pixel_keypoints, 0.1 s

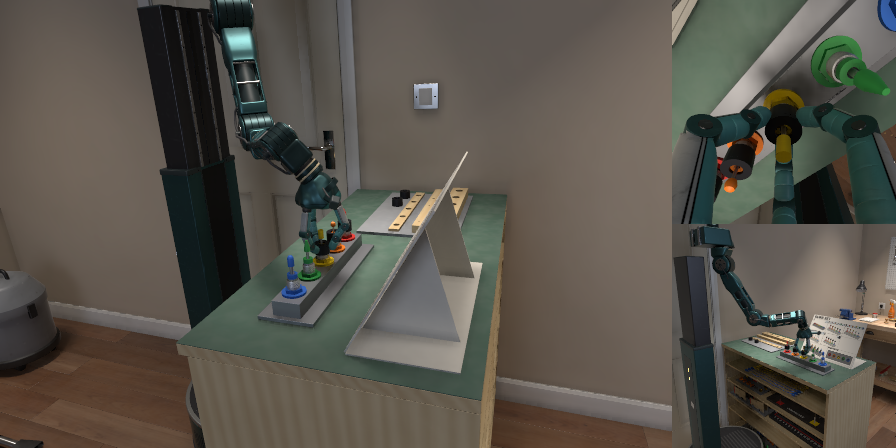R -32 45 1040, 6 94 33, -99 2 12, 28, tips 0 -23 152, 19 11 151, -19 11 151. Base. Camera 1332, -7 -94 -33

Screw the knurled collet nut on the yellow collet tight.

R481451500491530494479527506t500522489i475485484m525485484 B500500500
